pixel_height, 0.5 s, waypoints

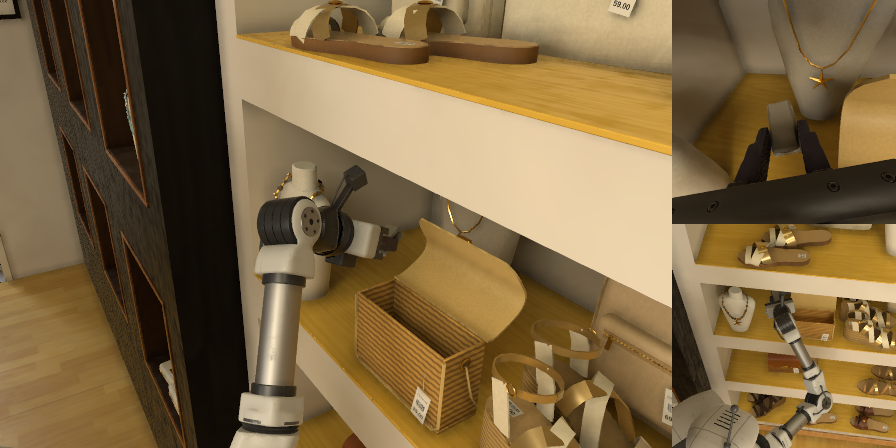R 69 402 791, 58 46 67, 78 -8 -62, 31. Camera 555, 0 42 91, 100 0 0

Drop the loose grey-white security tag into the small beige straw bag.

R401267173522527486490
